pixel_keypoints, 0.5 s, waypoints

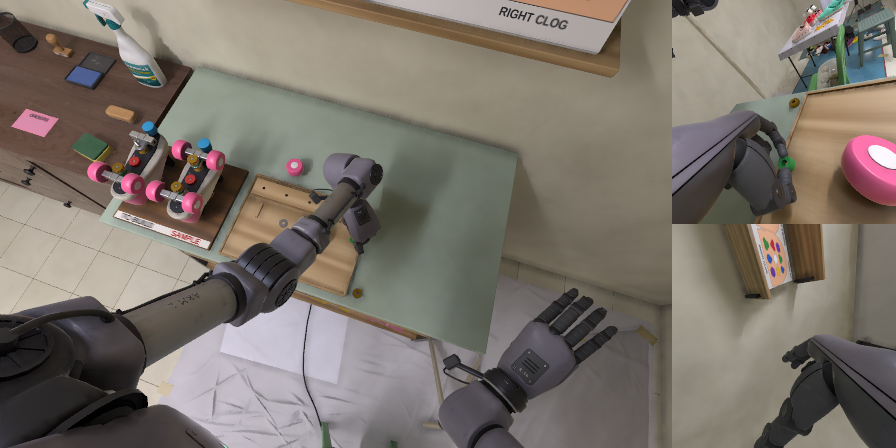R 369 165 547, 82 -18 55, 18 -82 -54, 96, tips 15 -12 123, 26 105 124, 5 106 125, -16 106 122, -40 102 103. L 52 41 894, 0 37 93, -47 -82 32, 5, tips 16 -33 108, 22 -60 109, 5 -45 62, -12 -42 56, -28 -40 51. Base. Head 33 69. Camera 869, 0 -36 -93

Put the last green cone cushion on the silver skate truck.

R683689500t500500500m500500500r500500500 L503464392500493404505497409t501496499i499505498m500500500r500500500l500500500 B500500500 E499500
